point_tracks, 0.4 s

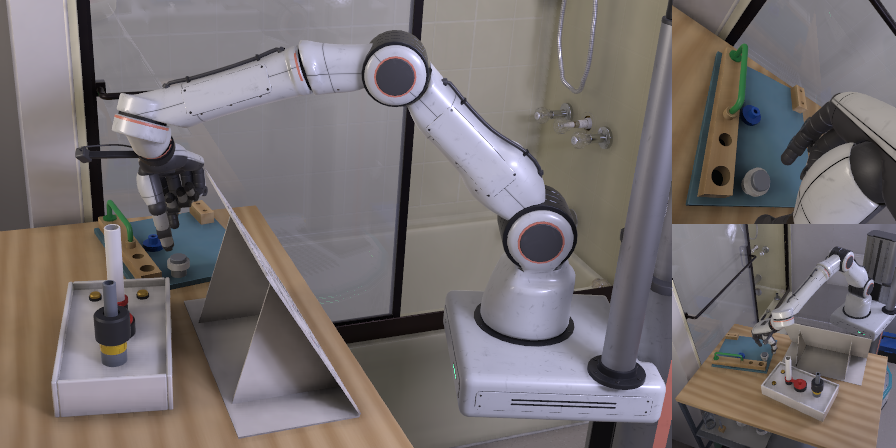R -306 10 1773, 12 90 41, -3 -41 91, 44, tips 21 22 176, 21 111 178, 9 62 105, -14 57 94, -30 55 85. Base. Camera 886, 4 -91 -42
0: (156.6, 167.9, 1.724)
1: (166.9, 235.6, 1.744)
2: (171.3, 221.2, 1.802)
3: (0.021, 0.022, 0.176)
4: (0.021, 0.111, 0.178)
5: (0.009, 0.062, 0.105)
6: (-0.014, 0.057, 0.094)
7: (-0.030, 0.055, 0.085)
base: (0.000, 0.000, 0.000)

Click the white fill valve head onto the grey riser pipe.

0: (165.4, 185.7, 1.770)
1: (174.7, 251.3, 1.791)
2: (178.7, 236.6, 1.849)
4: (0.021, 0.110, 0.178)
